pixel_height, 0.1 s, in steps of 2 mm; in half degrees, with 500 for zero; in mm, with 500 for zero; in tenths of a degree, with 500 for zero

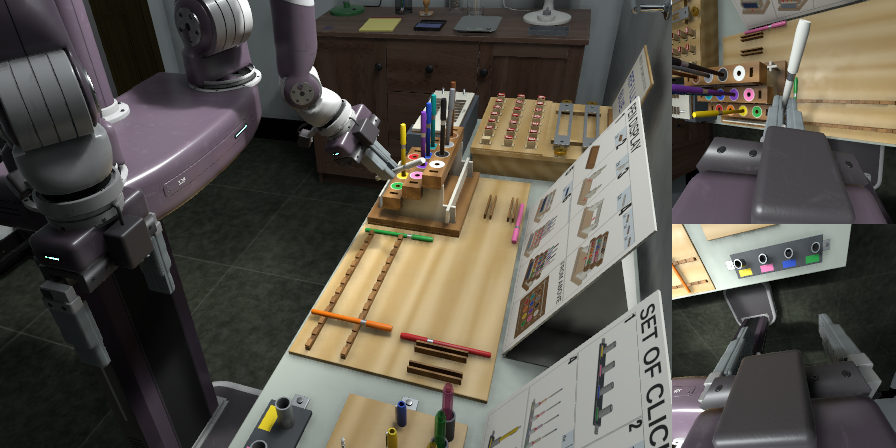R -234 365 401, 0 100 0, -35 0 -94, 94. L 56 482 872, 61 78 10, -45 45 -78, 8. Base. Camera 1459, -4 56 83, 100 8 0

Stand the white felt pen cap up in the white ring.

R127313547500500500500 L402149500480465477492 B500500500
